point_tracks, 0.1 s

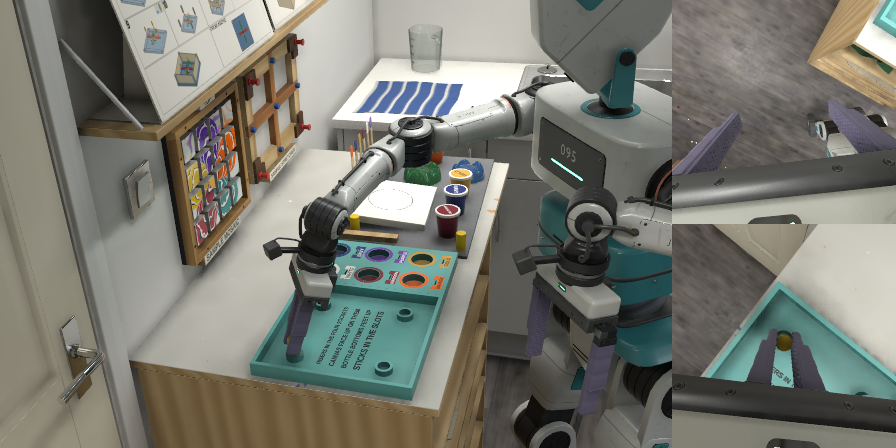R -80 219 1507, -24 88 41, -22 -46 86, 21. L 321 217 1178, -4 89 45, -33 -44 84, 128. Base. Camera 953, -6 -87 -48
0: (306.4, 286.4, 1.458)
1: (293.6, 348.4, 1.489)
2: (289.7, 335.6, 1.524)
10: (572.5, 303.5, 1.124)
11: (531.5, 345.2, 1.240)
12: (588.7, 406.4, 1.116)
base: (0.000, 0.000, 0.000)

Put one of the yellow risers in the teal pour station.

0: (306.8, 294.2, 1.466)
1: (293.7, 352.3, 1.507)
2: (291.8, 346.0, 1.524)
10: (571.1, 304.4, 1.124)
11: (530.4, 346.0, 1.240)
12: (587.4, 407.2, 1.116)
